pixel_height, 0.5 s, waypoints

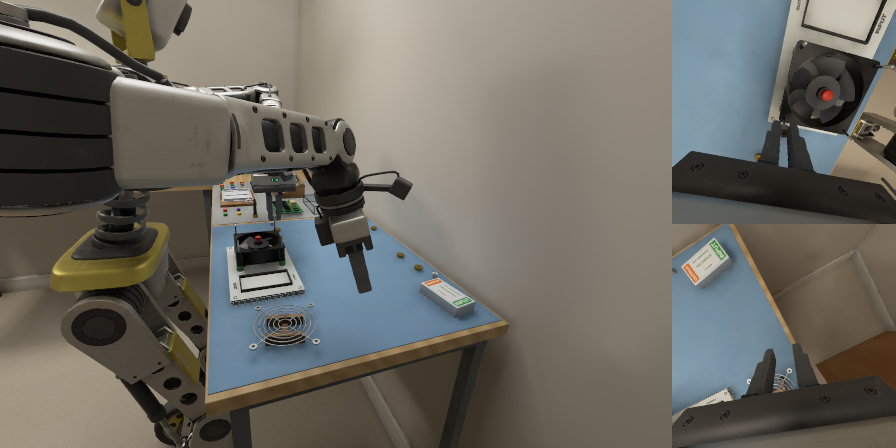R 52 246 411, 29 96 2, 9 0 -100, 25. L -158 288 795, 0 100 0, -94 0 -34, 11. Base. Camera 399, 2 36 93, 100 -5 0

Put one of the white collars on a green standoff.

R361277153 L274225081500500500489 B500500500
